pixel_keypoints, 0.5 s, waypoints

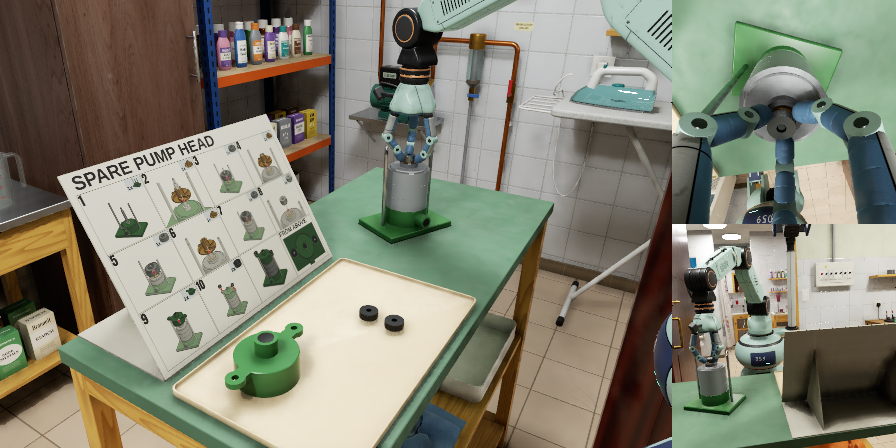R 155 -147 1120, 0 91 42, 96 -11 26, 25, tips 0 -20 145, 19 6 145, -19 12 146. Base. Camera 1296, 1 -91 -42

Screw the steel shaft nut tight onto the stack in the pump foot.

R575261460556354459585351464t500491501i507507501m493503500 B500500500
